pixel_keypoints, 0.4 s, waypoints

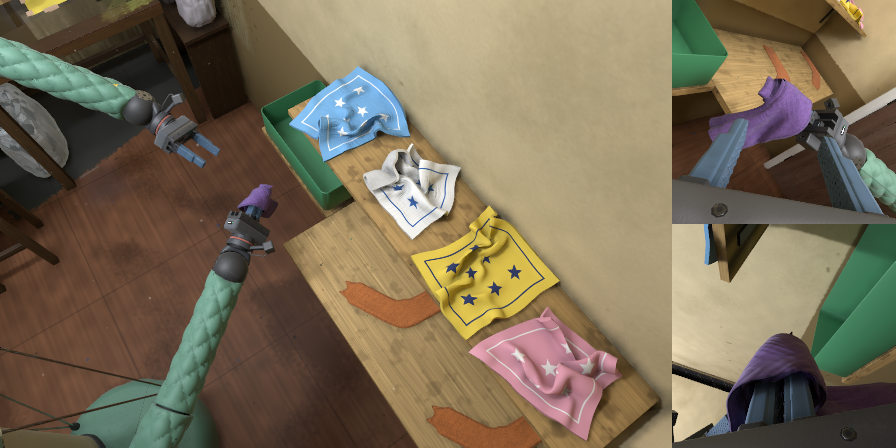R -196 -74 1263, 32 -90 31, 53 44 72, 4. L -330 -174 1246, 81 58 7, -30 52 -80, 63. Base. Camera 2079, -2 -43 -90

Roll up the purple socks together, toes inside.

R407516486424451485425455483 L329352480361403482377384485 B500500500
